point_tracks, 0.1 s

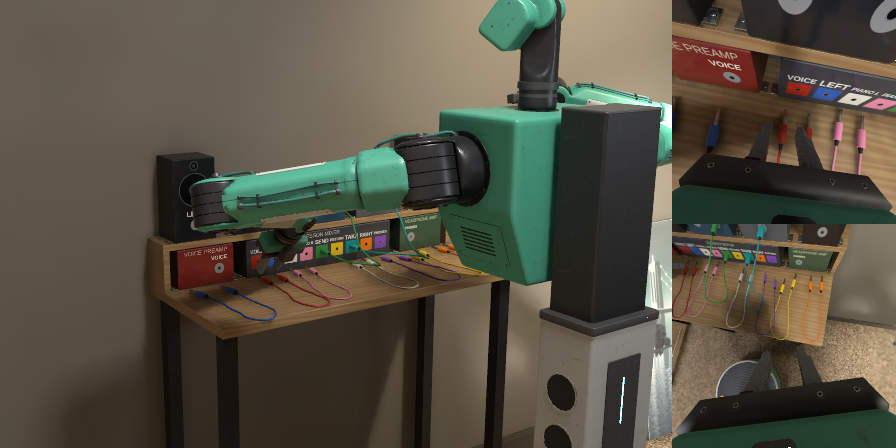R 433 -138 2189, -38 80 46, 59 -18 79, 37. L -164 105 2169, -37 63 68, 83 -11 55, 34. Base. Camera 632, 1 -97 -22
0: (534.6, 125.3, 2.133)
1: (505.9, 168.2, 2.167)
2: (515.8, 165.3, 2.211)
10: (284.3, 235.4, 2.087)
11: (277.5, 264.4, 2.184)
12: (258.2, 267.5, 2.154)
base: (0.000, 0.000, 0.000)

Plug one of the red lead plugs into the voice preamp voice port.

0: (534.6, 125.2, 2.133)
1: (505.9, 168.2, 2.166)
2: (515.8, 165.3, 2.211)
10: (284.7, 244.7, 2.093)
11: (277.9, 273.2, 2.190)
12: (258.7, 276.4, 2.160)
